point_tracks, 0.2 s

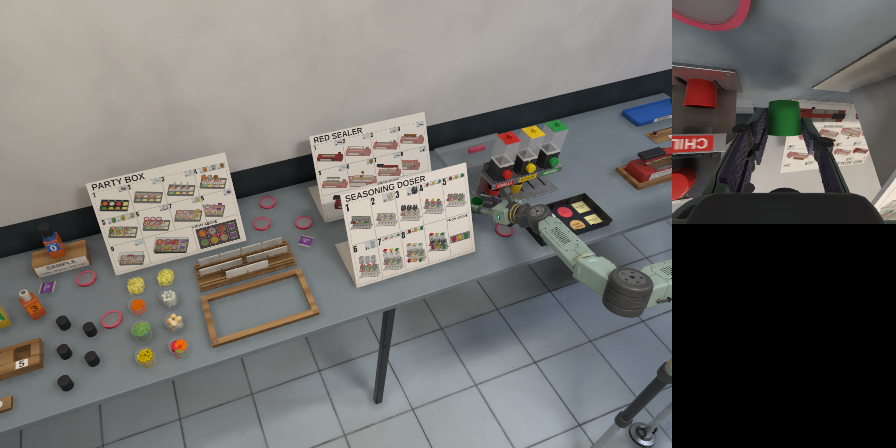R 484 -66 1790, -52 -21 83, -81 42 -41, 43. Base. Camera 2107, 0 -69 -72
0: (506.8, 210.4, 1.691)
1: (485.2, 199.7, 1.803)
2: (472.0, 207.4, 1.777)
base: (0.000, 0.000, 0.000)

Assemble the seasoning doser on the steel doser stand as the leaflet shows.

0: (514.1, 207.9, 1.686)
1: (492.3, 198.0, 1.798)
2: (479.6, 205.1, 1.774)
